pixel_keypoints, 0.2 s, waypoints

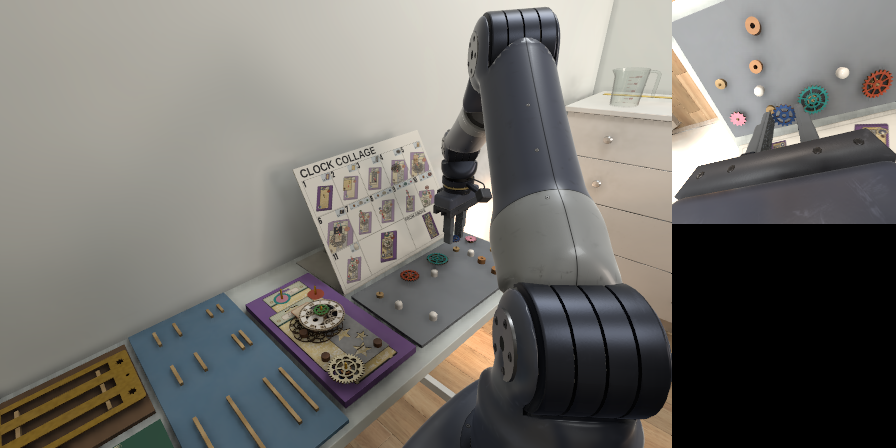R 286 27 929, 7 88 46, -77 35 -54, 32. Base. Camera 537, -7 -89 -46

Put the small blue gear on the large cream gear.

R609458457609526449604531467 B500500500
